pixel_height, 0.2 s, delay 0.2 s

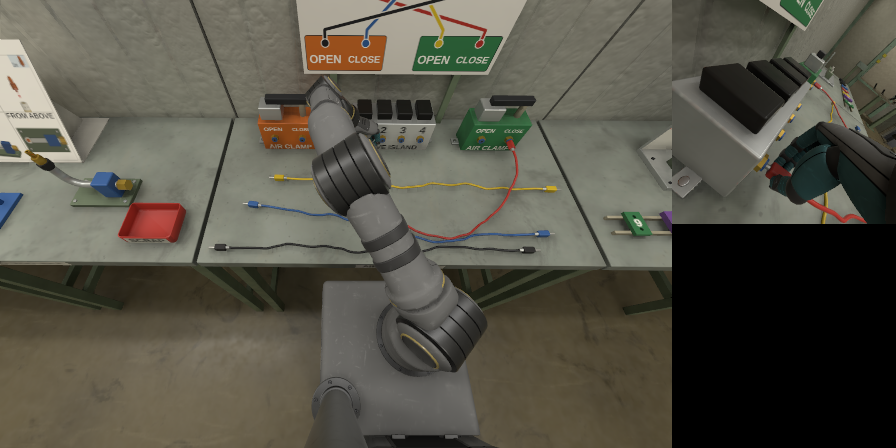R 81 562 561, 0 98 18, 100 0 -1, 9, tips 9 30 103, 16 50 105, 3 51 105. Base. Head 0 62. Camera 618, 0 88 47, 100 0 0

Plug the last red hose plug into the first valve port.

R363140056501499500491t507532483i501476489m501487494 B500500500 E500500
